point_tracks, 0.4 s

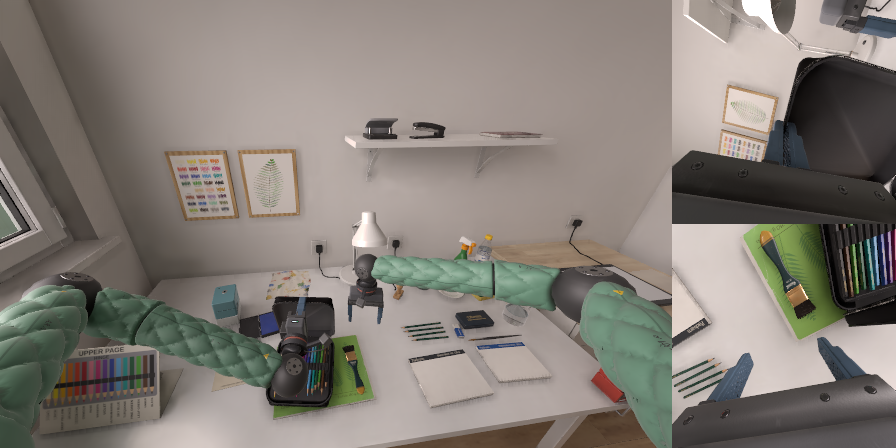R 101 335 840, -1 94 35, -99 -4 9, 90. L -103 244 734, 3 -53 85, 0 85 53, 5. Base. Camera 791, 0 -90 -43
0: (365.4, 289.2, 0.797)
1: (379.2, 318.8, 0.835)
2: (348.0, 316.3, 0.845)
10: (295.1, 338.2, 0.633)
11: (302.0, 304.3, 0.741)
12: (301.3, 299.0, 0.728)
base: (0.000, 0.000, 0.000)

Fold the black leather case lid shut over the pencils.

0: (365.4, 289.2, 0.798)
1: (379.1, 318.8, 0.835)
2: (348.0, 316.2, 0.846)
10: (295.4, 332.2, 0.638)
11: (302.7, 305.2, 0.757)
12: (301.7, 292.9, 0.733)
